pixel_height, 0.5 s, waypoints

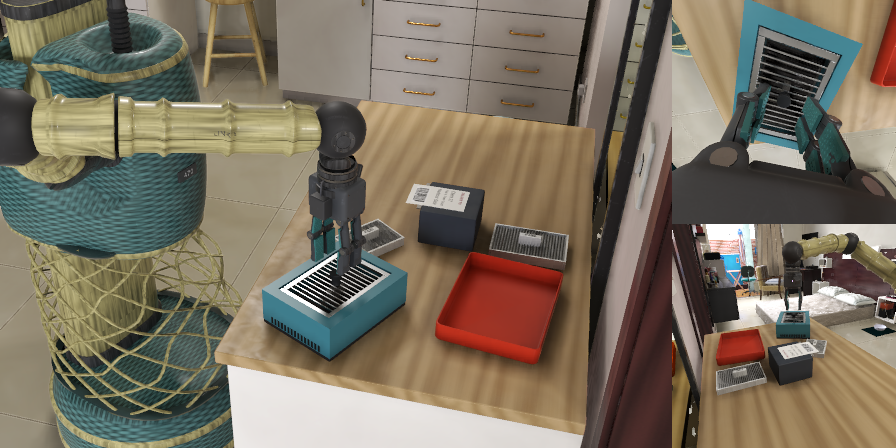R 6 813 1148, 0 100 0, 75 0 -66, 45. Camera 943, 0 55 84, 100 -1 0

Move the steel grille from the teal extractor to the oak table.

R335271090500500499500
